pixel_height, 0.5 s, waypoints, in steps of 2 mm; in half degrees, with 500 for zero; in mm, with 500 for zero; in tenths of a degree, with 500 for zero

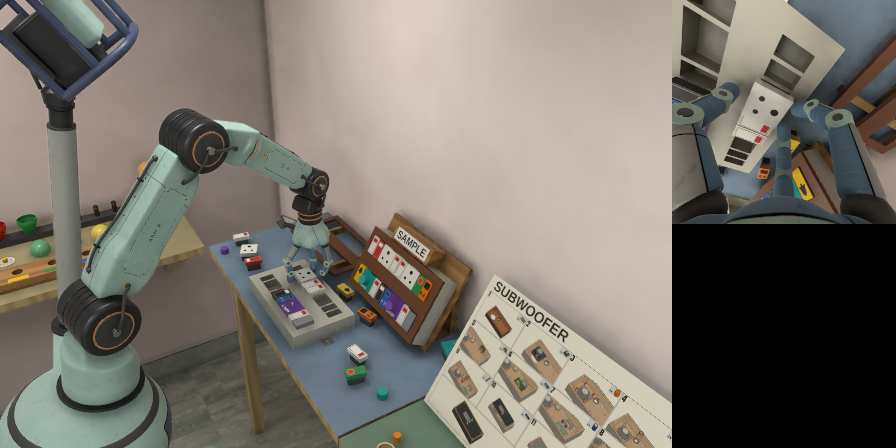R -79 873 1241, 0 100 -2, 88 1 48, 49, tips 0 -62 146, 15 9 146, -15 9 147. Base. Camera 1735, -1 51 86, 100 2 0

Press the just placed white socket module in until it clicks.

R303265442501500500499t500500500i500500500m500500500 B500500500
